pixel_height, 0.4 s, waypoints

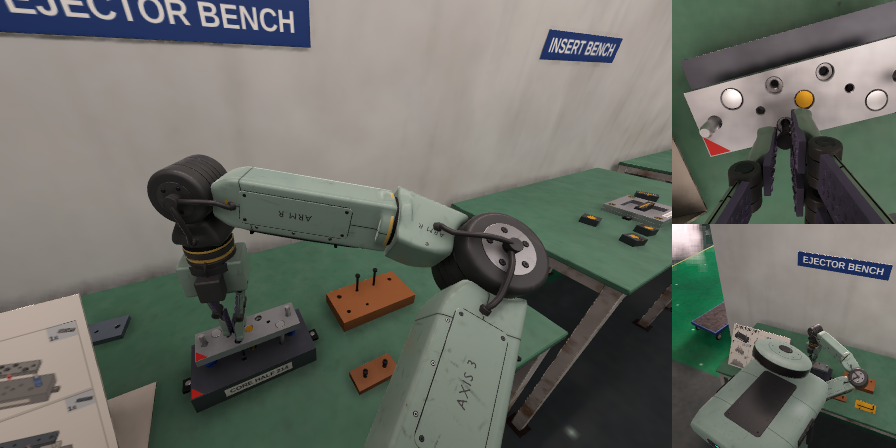R -174 360 291, 0 100 0, 98 0 18, 9. Base. Camera 496, 0 49 87, 100 0 0

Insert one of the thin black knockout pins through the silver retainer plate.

R235332114500499500515 B500500500
